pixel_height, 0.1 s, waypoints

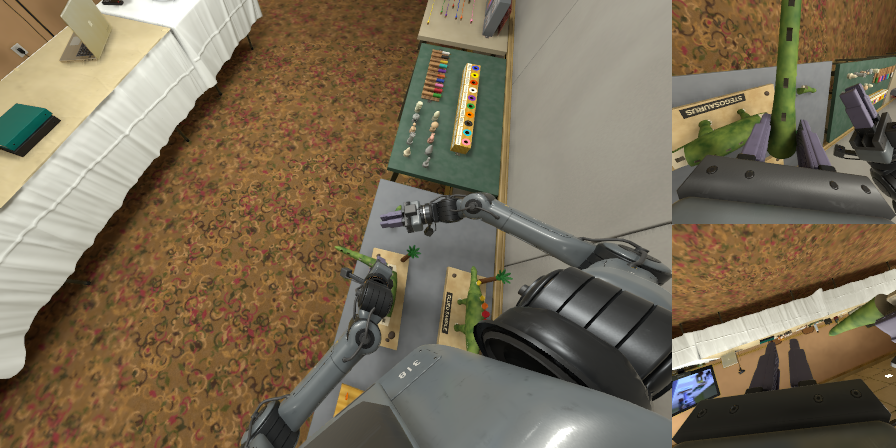R 170 728 294, -88 47 2, -12 -19 -97, 18. L 135 731 138, 20 82 54, 47 -57 68, 37. Base. Camera 995, 0 93 36, 100 0 0

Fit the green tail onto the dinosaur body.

R384220267501500500500 L380270254486485485492 B500500500
